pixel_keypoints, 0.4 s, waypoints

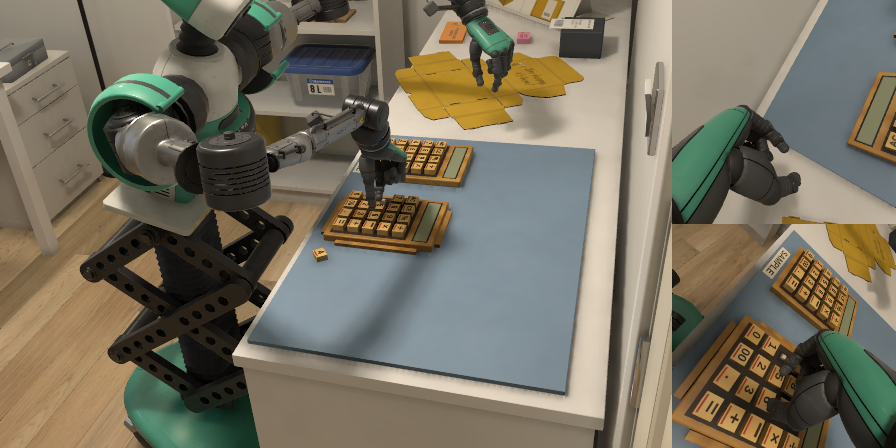R 76 -50 1491, 3 93 38, 34 -36 87, 19, tips 15 24 124, 15 70 126, 6 44 71, -10 40 65, -22 40 57. L 329 -306 1696, 8 83 55, -60 -40 69, 15, tips 15 -26 124, 15 -68 126, 6 -43 74, -10 -41 65, -21 -39 60. Base. Camera 844, -9 -83 -55

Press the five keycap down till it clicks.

R537378497536473501540464497t500500500i500499500m500500502r500500501l500499501 L651210500645287499654291501t500500500i500500500m500500500r500500500l500500500 B500500500
